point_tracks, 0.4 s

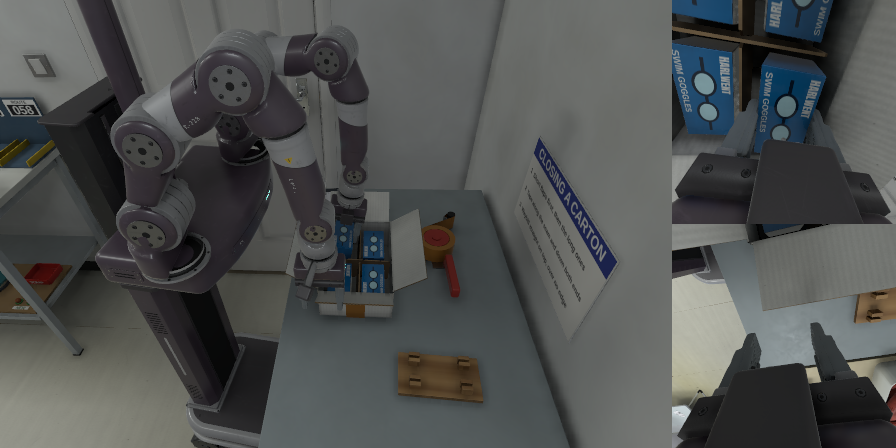R -28 162 841, 3 75 66, 100 3 -7, 62. L 20 31 1123, -12 74 66, -99 -15 -2, 57. Base. Camera 868, -4 -75 -66
0: (318.6, 260.5, 0.762)
1: (302.5, 299.3, 0.844)
2: (341.1, 300.8, 0.838)
10: (348.4, 200.8, 1.043)
11: (328.6, 232.0, 1.122)
12: (355.7, 236.0, 1.123)
base: (0.000, 0.000, 0.000)

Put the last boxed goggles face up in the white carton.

0: (318.5, 260.5, 0.763)
1: (302.4, 299.3, 0.844)
2: (341.0, 300.8, 0.838)
10: (348.6, 201.9, 1.045)
11: (329.6, 233.1, 1.124)
12: (355.3, 236.8, 1.126)
